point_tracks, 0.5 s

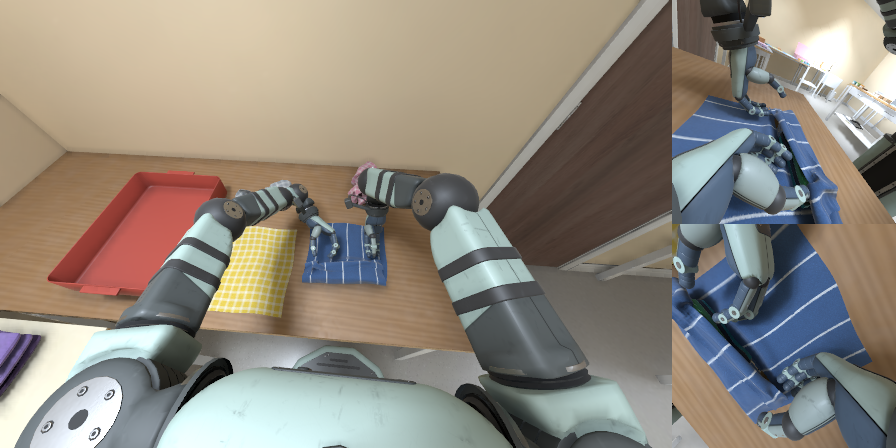R 105 85 656, 2 97 -24, -1 24 97, 40, tips 13 13 104, 18 65 105, 3 66 105, -11 66 102. L -38 88 665, -7 97 -25, -97 -13 -21, 35, tips 13 -16 104, 18 -63 106, 4 -63 105, -11 -63 102. Base. Head 5 55. Camera 641, 0 -57 -82
0: (368.4, 212.6, 0.685)
1: (372.6, 250.7, 0.627)
2: (369.1, 253.0, 0.686)
3: (0.013, 0.013, 0.104)
4: (0.018, 0.065, 0.105)
5: (0.003, 0.066, 0.105)
6: (-0.011, 0.066, 0.102)
10: (325.5, 214.0, 0.695)
11: (313.0, 251.7, 0.660)
12: (331.1, 253.5, 0.671)
13: (0.013, -0.016, 0.104)
14: (0.018, -0.063, 0.106)
15: (0.004, -0.063, 0.105)
16: (-0.011, -0.063, 0.102)
base: (0.000, 0.000, 0.000)
head: (0.088, 0.961)

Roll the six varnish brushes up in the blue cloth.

0: (368.8, 209.5, 0.673)
1: (372.8, 249.1, 0.623)
2: (369.2, 250.1, 0.683)
3: (0.012, 0.012, 0.104)
4: (0.018, 0.066, 0.105)
10: (325.7, 210.4, 0.701)
11: (313.3, 247.5, 0.665)
12: (331.4, 249.4, 0.677)
14: (0.018, -0.063, 0.105)
15: (0.003, -0.063, 0.105)
